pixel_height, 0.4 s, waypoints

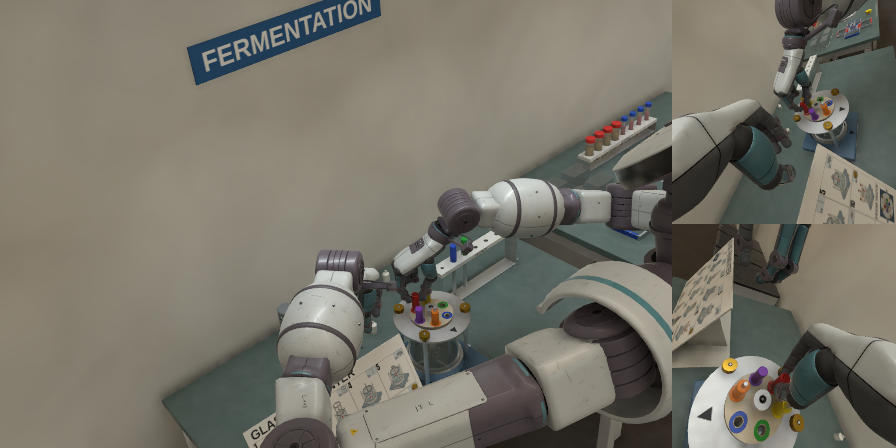R 62 1134 1351, -1 100 1, -100 -1 -6, 3, tips 23 42 153, 24 75 154, 9 56 79. L -52 1046 1184, -1 100 0, -17 -1 -99, 30, tips 22 -33 153, 34 -84 155, 9 -83 154. Base. Camera 1378, -7 55 83, 99 12 0

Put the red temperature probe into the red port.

R414296238500500500497t500505499i501494498m500500500 L368317332500500500501t500500500i499500500m499500500 B500500500
